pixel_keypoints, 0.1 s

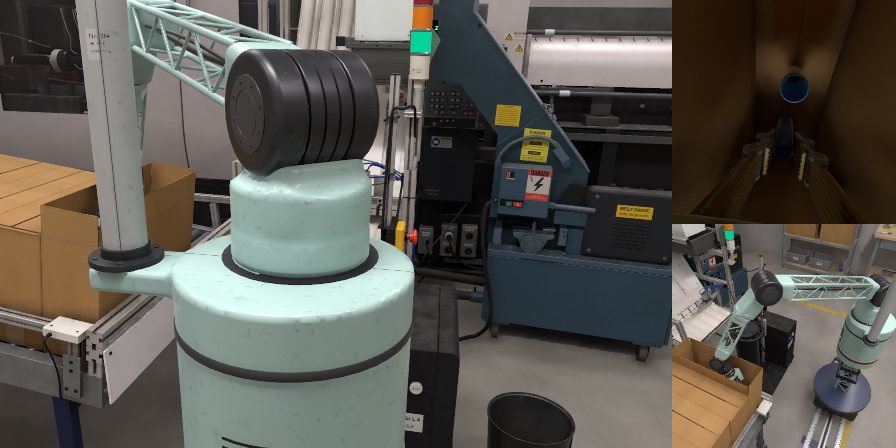R -621 224 1418, -21 97 -11, 97 19 -13, 32. Base. Camera 1268, 2 -95 -30

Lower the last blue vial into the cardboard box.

R266561500241627501268635499 B500500500
